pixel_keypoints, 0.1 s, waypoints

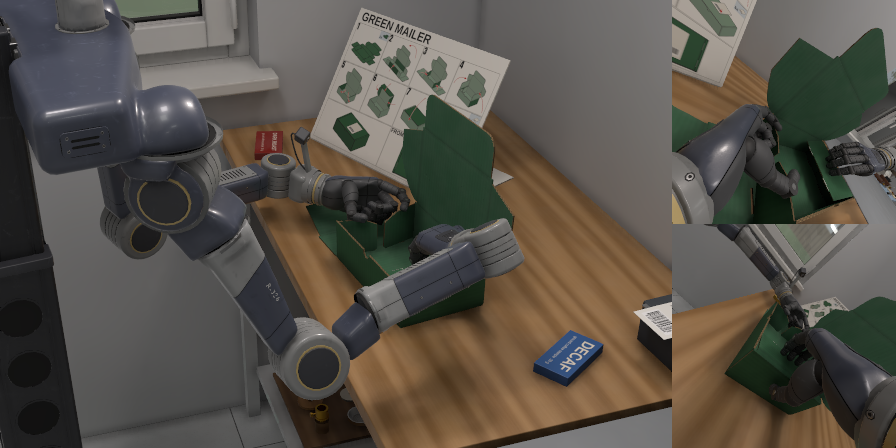R 152 89 1654, -2 63 78, -44 -70 56, 51, tips 15 17 124, 21 83 125, 4 81 125, -12 79 122, -28 81 109. L 89 -19 1820, 47 53 -71, -88 23 -42, 47, tips 15 -2 115, 15 -85 116, 6 -44 74, -10 -40 66, -21 -39 60. Base. Camera 1769, 0 -87 -50

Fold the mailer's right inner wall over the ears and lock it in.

R595506510604606501585568504t500504499i500498500m500499500r500499500l500499500 L516439502531497502566484502t490502498i498500501m500500500r500500500l500500500 B500500500
